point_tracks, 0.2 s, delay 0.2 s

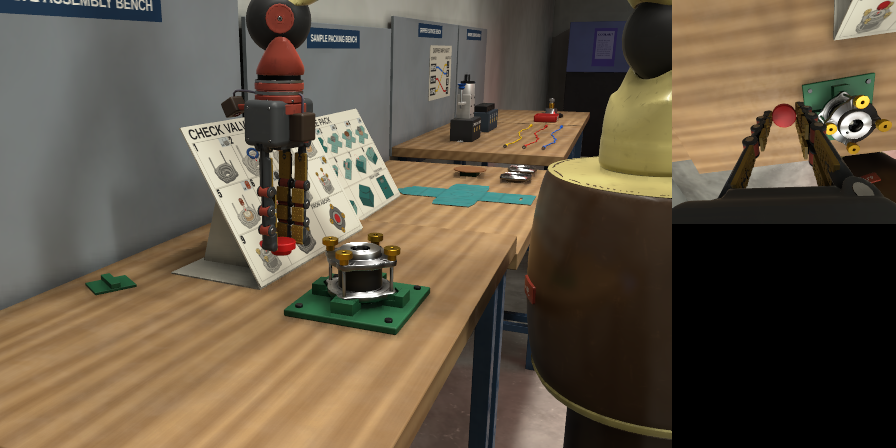R -76 10 890, -1 97 25, 51 -21 83, 37. Base. Camera 390, 0 -97 -26
0: (278.9, 143.2, 0.860)
1: (267.3, 235.2, 0.866)
2: (291.6, 225.9, 0.914)
base: (0.000, 0.000, 0.000)

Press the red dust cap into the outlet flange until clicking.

0: (341.1, 131.4, 0.933)
1: (331.7, 215.7, 0.944)
2: (350.3, 209.0, 0.983)
